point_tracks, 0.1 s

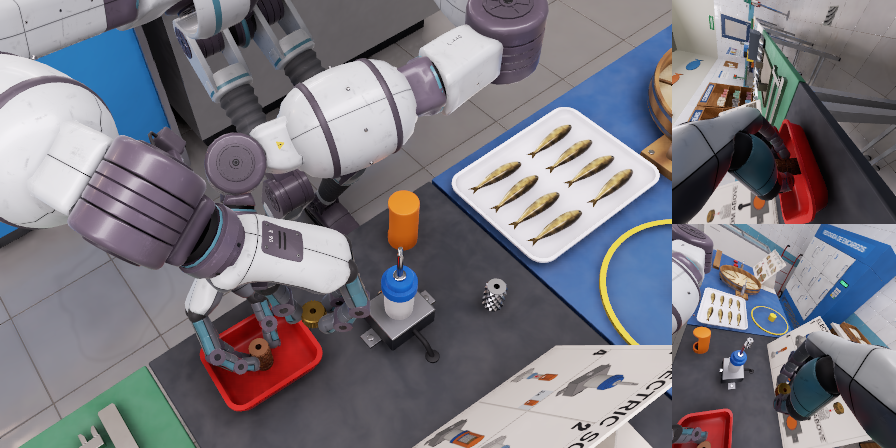R -25 89 717, 6 58 81, 100 -6 -4, 16, tips 21 38 154, 30 77 155, 6 73 154. L -110 170 933, 53 81 25, 72 -59 38, 22, tips 20 -36 153, 30 -79 154, 6 -79 155. Camera 890, -6 -58 -81
0: (299.0, 243.9, 0.620)
1: (294.2, 308.0, 0.717)
2: (328.1, 306.2, 0.716)
3: (0.021, 0.038, 0.154)
4: (0.030, 0.077, 0.155)
5: (0.006, 0.073, 0.154)
10: (205.3, 277.8, 0.903)
11: (267.1, 336.2, 0.941)
12: (243.9, 356.3, 0.925)
13: (0.020, -0.036, 0.153)
14: (0.030, -0.079, 0.154)
15: (0.006, -0.079, 0.155)

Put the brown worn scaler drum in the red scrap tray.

0: (299.0, 244.1, 0.619)
1: (301.5, 307.8, 0.717)
2: (320.9, 306.8, 0.716)
3: (0.021, 0.050, 0.151)
4: (0.030, 0.069, 0.153)
5: (0.006, 0.070, 0.153)
10: (205.2, 277.9, 0.903)
11: (267.6, 335.8, 0.942)
12: (243.5, 356.7, 0.925)
13: (0.020, -0.035, 0.153)
14: (0.030, -0.080, 0.154)
15: (0.006, -0.080, 0.155)
